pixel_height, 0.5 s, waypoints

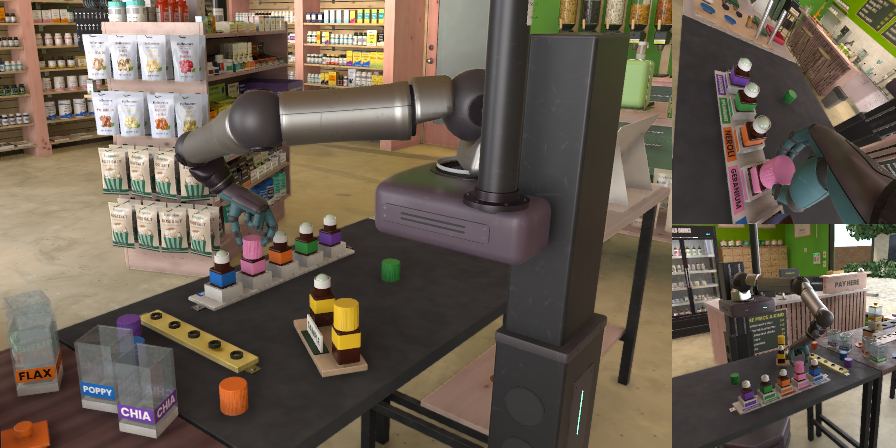R -184 469 1360, 0 100 0, 100 0 8, 35, tips 10 21 124, 24 70 125, 6 72 126, -10 43 56, -22 41 51. Base. Camera 582, 0 30 95, 100 0 0

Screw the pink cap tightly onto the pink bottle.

R248237147500427500524t504489500i499512500m500511500r500498505l500498505 B500500500
